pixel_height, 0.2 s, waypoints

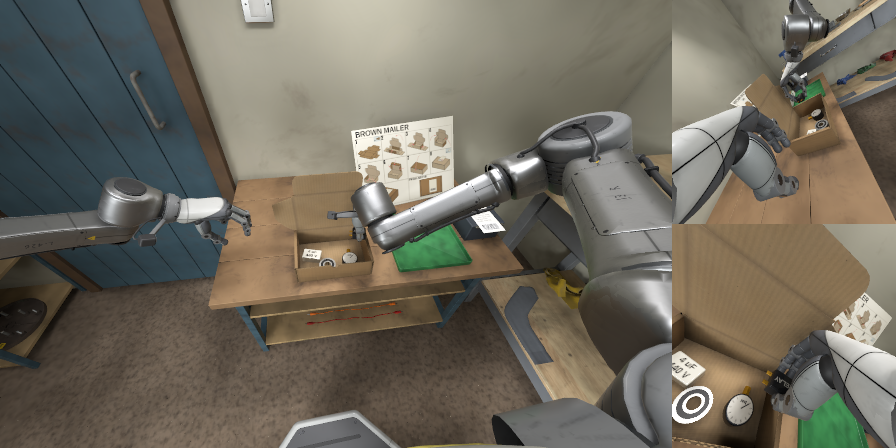R 70 550 498, 1 100 -1, 7 1 100, 27, tips 15 29 134, 26 72 135, 7 73 134, -12 47 60. L -266 492 432, 23 97 12, -86 26 -45, 46, tips 14 -20 134, 26 -82 135, 7 -82 135, -11 -43 72. Base. Head -9 46. Camera 668, 0 72 69, 100 0 0

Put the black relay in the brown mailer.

R342234106501483502485t501515495i499492498m499494498r500500500 L234235176500500500501t500500500i500500500m500500500r500500500 B500500500
